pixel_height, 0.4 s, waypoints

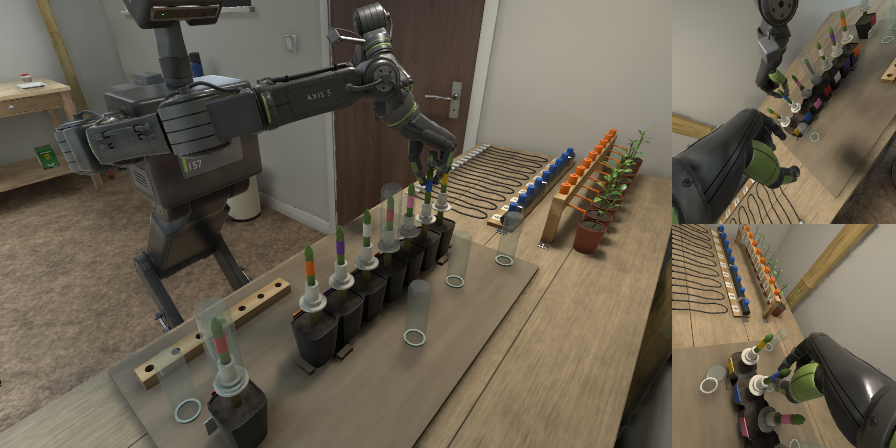R 175 301 668, 5 100 1, 100 -5 5, 2, tips 16 35 124, 16 59 126, 6 44 66, -10 42 59, -22 41 53. L 107 234 862, 0 100 0, -42 0 91, 30, tips 15 -16 125, 15 -78 126, 6 -44 74, -10 -40 66, -21 -39 60. Base. Camera 520, -2 51 86, 100 3 0

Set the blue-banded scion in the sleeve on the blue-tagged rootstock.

R428182210500500500498t500505499i501494498m500500500r500499500l500500500 L384118287500500500501t500500500i500500500m500500499r500500500l500500500 B500500500
